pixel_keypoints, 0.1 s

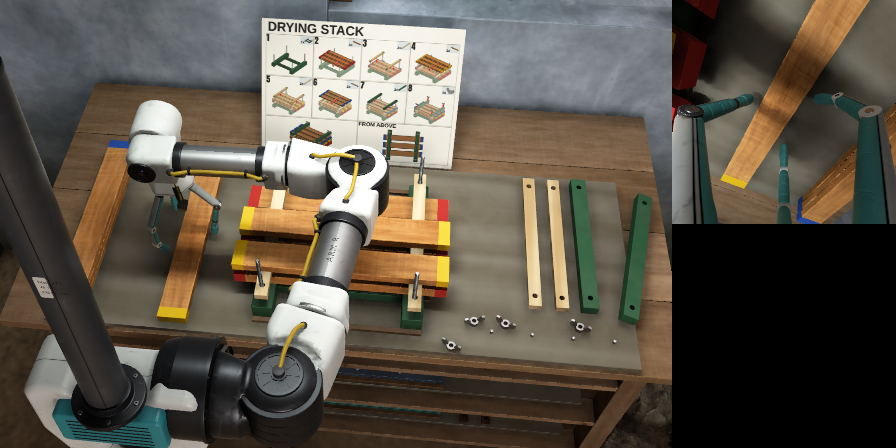R -304 7 1561, 1 59 81, -99 -7 7, 102, tips 0 -58 199, 49 28 200, -50 28 200. Base. Camera 1302, -1 -59 -81

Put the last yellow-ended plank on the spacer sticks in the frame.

R340456508381513508320506508t500500500i500500500m500500500
